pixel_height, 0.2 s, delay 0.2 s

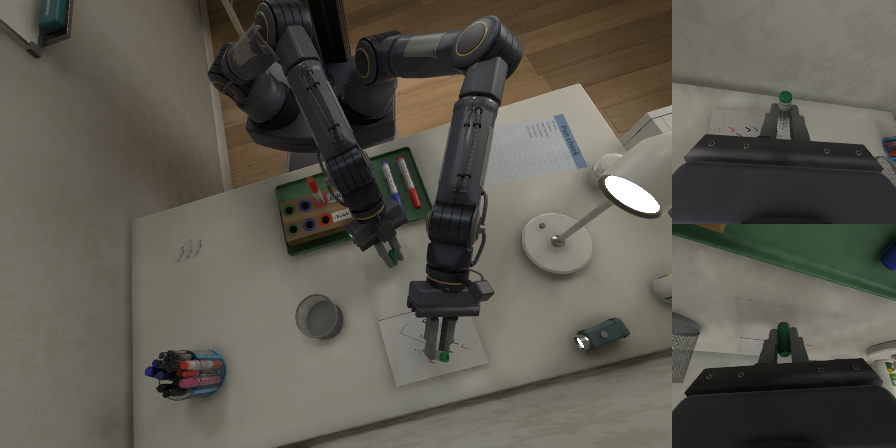R -4 734 201, 30 79 -53, 82 7 57, 16. L 62 674 15, -15 51 -85, -93 -36 -4, 15. Base. Camera 774, -16 92 36, 99 17 0

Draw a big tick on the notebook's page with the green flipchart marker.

R392257034500500500484 L436349097500500500485 B500500500
